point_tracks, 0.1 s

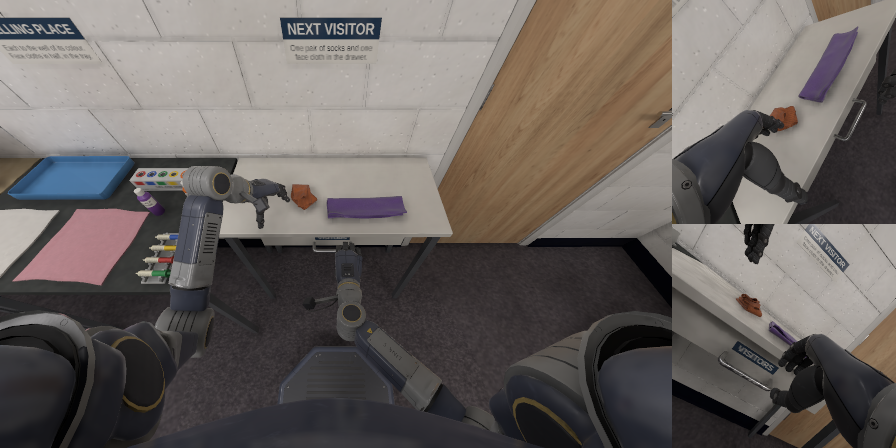R 18 112 736, 0 0 100, -1 -100 0, 35, tips 15 22 124, 21 72 125, 4 72 126, -12 72 121, -27 75 109. L -185 -39 679, 0 57 82, -51 71 -49, 96, tips 15 12 123, 21 -105 125, 4 -106 126, -13 -107 122, -28 -103 103. Base. Head 0 55. Camera 1459, 0 -57 -82
0: (341.9, 264.4, 0.616)
1: (340.7, 266.1, 0.736)
2: (340.6, 249.0, 0.736)
3: (0.015, 0.022, 0.124)
4: (0.021, 0.072, 0.125)
5: (0.004, 0.072, 0.126)
6: (-0.012, 0.072, 0.121)
7: (-0.027, 0.075, 0.109)
10: (262.3, 180.8, 0.581)
11: (260.0, 223.8, 0.651)
12: (284.9, 197.2, 0.708)
13: (0.015, 0.012, 0.123)
14: (0.021, -0.105, 0.125)
15: (0.004, -0.106, 0.126)
16: (-0.013, -0.107, 0.122)
17: (-0.028, -0.103, 0.103)
base: (0.000, 0.000, 0.000)
head: (0.001, 0.961)

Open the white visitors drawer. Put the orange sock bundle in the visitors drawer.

0: (341.4, 264.5, 0.616)
1: (340.3, 266.3, 0.736)
2: (340.2, 249.2, 0.736)
6: (-0.012, 0.073, 0.121)
10: (262.6, 180.2, 0.581)
11: (260.0, 223.0, 0.652)
12: (285.4, 196.8, 0.708)
14: (0.021, -0.106, 0.124)
15: (0.004, -0.107, 0.126)
16: (-0.013, -0.107, 0.121)
17: (-0.029, -0.104, 0.102)
